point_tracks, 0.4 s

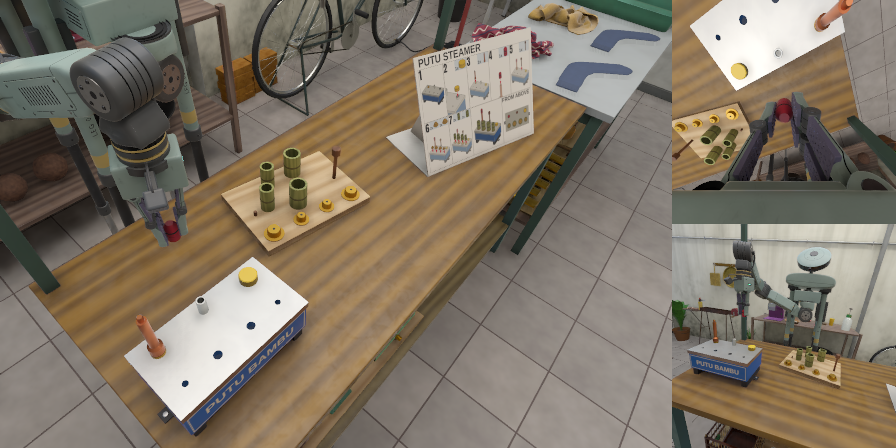R -251 3 652, -6 65 76, -92 25 -29, 18. Base. Camera 781, 7 -66 -75
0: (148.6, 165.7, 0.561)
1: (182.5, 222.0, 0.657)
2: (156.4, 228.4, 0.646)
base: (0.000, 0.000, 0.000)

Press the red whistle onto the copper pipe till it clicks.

0: (111.4, 213.6, 0.494)
1: (150.9, 269.8, 0.588)
2: (128.4, 277.4, 0.578)
